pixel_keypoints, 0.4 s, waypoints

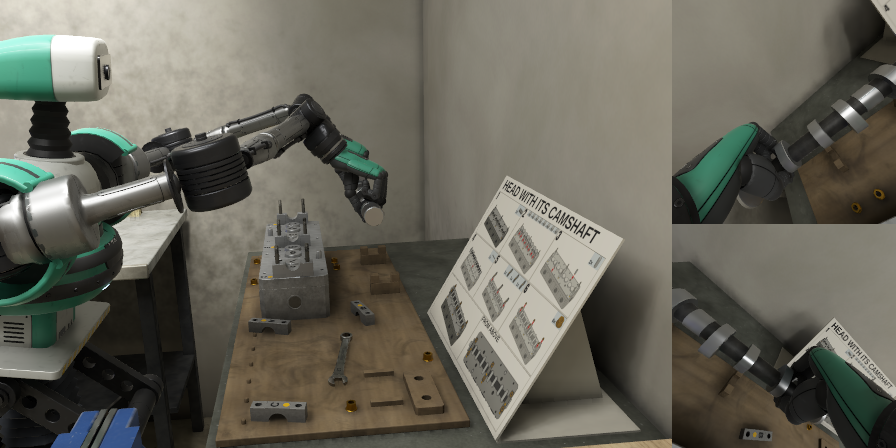R 66 -16 1217, 11 98 17, 99 -12 4, 0, tips 16 38 122, 17 52 123, 7 45 63, -10 43 56, -22 41 51. L 45 -88 1494, 10 93 34, -99 11 -3, 0, tips 17 -39 122, 17 -55 123, 6 -45 63, -10 -41 57, -22 -41 51. Base. Camera 1341, -5 -97 -26

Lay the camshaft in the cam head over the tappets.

R476388491481482493491479492t503526488i505476487m500499500r500500500l500500500 L472364492476440493484438493t502475489i504525487m500500500r500498499l501500500 B500500500
